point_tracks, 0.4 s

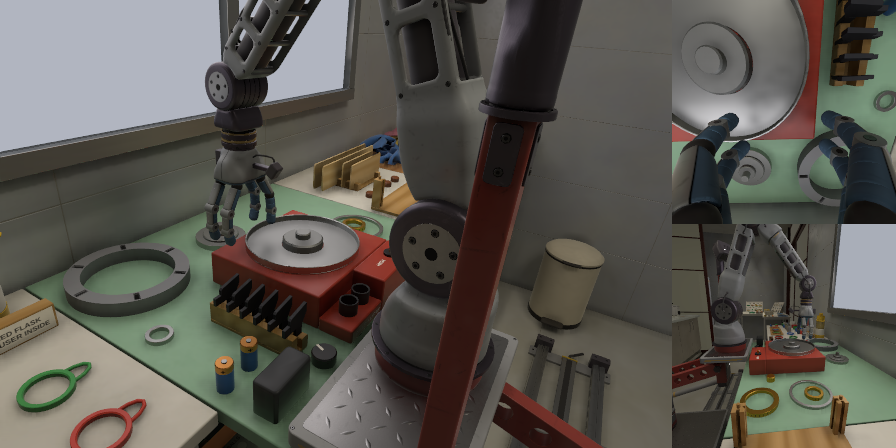R -175 0 822, -5 90 43, -52 34 -79, 94, tips 18 -59 150, 18 51 150, -18 51 149, -18 -51 149. Base. Camera 486, 6 -90 -43
0: (239.1, 161.5, 0.771)
1: (261.4, 213.2, 0.867)
2: (219.7, 233.9, 0.777)
3: (0.018, -0.059, 0.150)
4: (0.018, 0.051, 0.150)
5: (-0.018, 0.051, 0.149)
6: (-0.018, -0.051, 0.149)
base: (0.000, 0.000, 0.000)

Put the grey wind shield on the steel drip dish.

0: (178.9, 169.0, 0.754)
1: (212.4, 218.8, 0.859)
2: (153.9, 245.4, 0.752)
3: (0.018, -0.067, 0.147)
4: (0.018, 0.067, 0.147)
5: (-0.018, 0.067, 0.146)
6: (-0.018, -0.067, 0.146)
